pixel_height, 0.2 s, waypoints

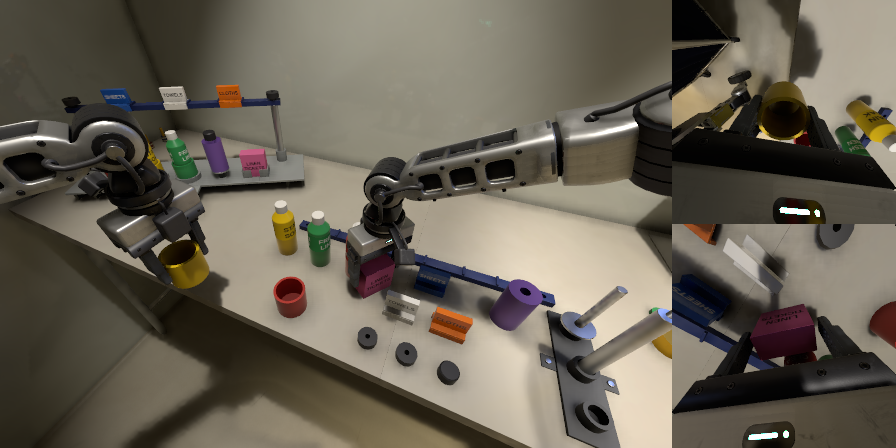R 80 430 339, 1 100 0, -88 1 -47, 89. L -249 335 283, 0 100 0, 50 0 87, 59. Base. Head 0 42. Camera 485, 0 67 74, 100 0 0

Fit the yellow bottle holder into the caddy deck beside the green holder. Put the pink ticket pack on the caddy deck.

R374269054500500500497 L182260150500501500494 B500500499
